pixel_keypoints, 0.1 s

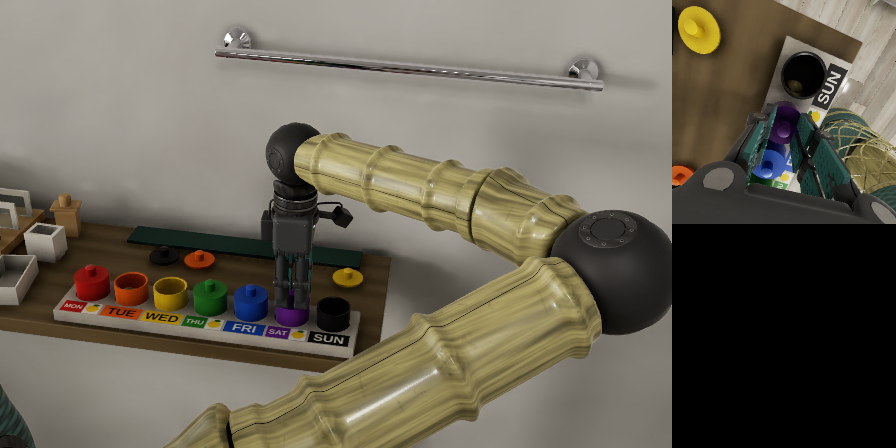R -67 101 1124, -5 87 49, -7 49 -87, 30. Camera 714, 5 -87 -49

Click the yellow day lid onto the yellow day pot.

R458492499
